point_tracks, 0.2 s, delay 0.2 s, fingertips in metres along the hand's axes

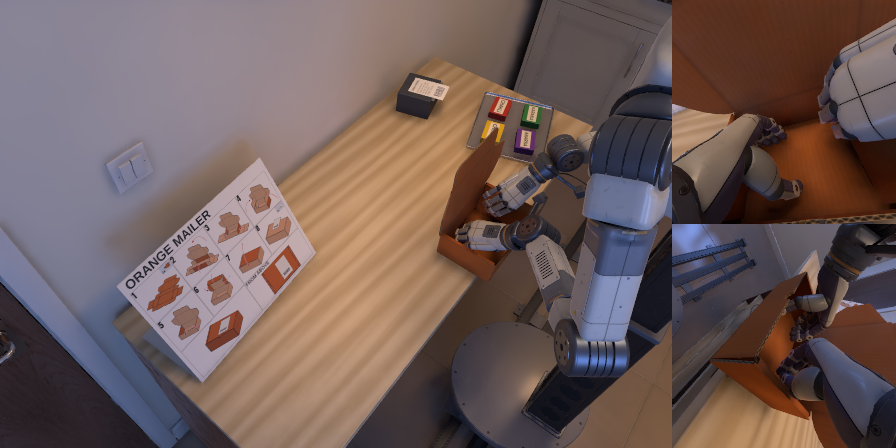R 431 -47 1389, -34 25 91, -67 61 -42, 0, tips 14 57 119, 21 64 126, 4 62 126, -12 61 121, -28 62 109. L 374 48 1342, 10 39 92, 90 36 -24, 67, tips 15 -6 124, 21 -88 125, 4 -89 125, -13 -93 121, -26 -91 109. Base. Camera 1103, 0 -62 -78
0: (525.5, 191.5, 1.280)
1: (497.6, 203.2, 1.393)
2: (493.6, 207.6, 1.385)
3 thumb: (0.014, 0.057, 0.119)
4 index: (0.021, 0.064, 0.126)
5 middle: (0.004, 0.062, 0.126)
6 ring: (-0.012, 0.061, 0.121)
7 little: (-0.028, 0.062, 0.109)
10: (487.2, 223.7, 1.232)
11: (495.6, 247.7, 1.332)
12: (462.9, 235.4, 1.353)
13 thumb: (0.015, -0.006, 0.124)
14 index: (0.021, -0.088, 0.125)
15 middle: (0.004, -0.089, 0.125)
16 ring: (-0.013, -0.093, 0.121)
17 little: (-0.026, -0.091, 0.109)
base: (0.000, 0.000, 0.000)

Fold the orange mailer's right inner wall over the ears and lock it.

0: (529.9, 188.9, 1.306)
1: (498.3, 201.7, 1.414)
2: (494.7, 205.6, 1.403)
3 thumb: (0.015, 0.043, 0.124)
4 index: (0.021, 0.051, 0.125)
5 middle: (0.004, 0.052, 0.125)
6 ring: (-0.012, 0.054, 0.121)
7 little: (-0.028, 0.054, 0.109)
10: (481.3, 229.9, 1.239)
11: (492.4, 252.8, 1.336)
12: (459.4, 241.8, 1.360)
15 middle: (0.003, -0.088, 0.125)
16 ring: (-0.020, -0.093, 0.122)
17 little: (-0.031, -0.093, 0.108)
